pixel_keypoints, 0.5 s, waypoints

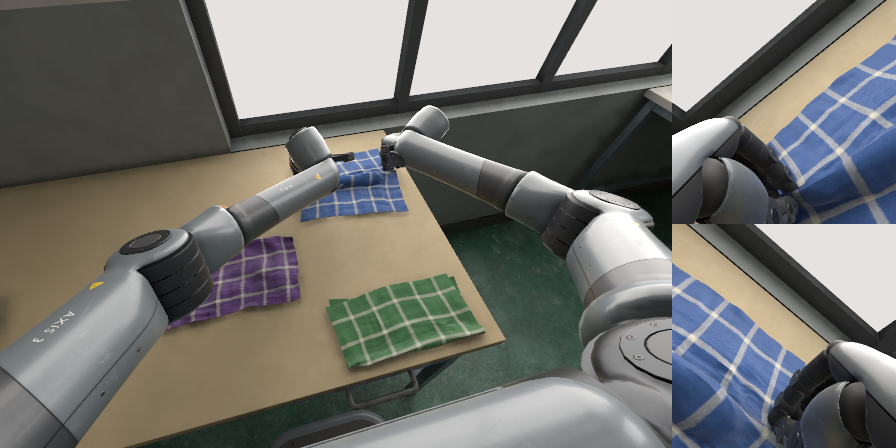R 150 -158 850, 1 62 78, -26 -76 60, 0, tips 16 50 118, 24 55 123, 6 54 122, -13 53 121. L -69 -111 813, 0 62 79, 27 76 -59, 0, tips 18 -46 120, 25 -59 125, 6 -57 124, -13 -53 121. Base. Head -14 52. Camera 1352, 0 -62 -79

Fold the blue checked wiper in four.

R560351469555411474553403474t500492505i500498501m500498502r500497500 L471373468474433474472426474t502483492i499516494m500505498r500500500 B500500500 E500500
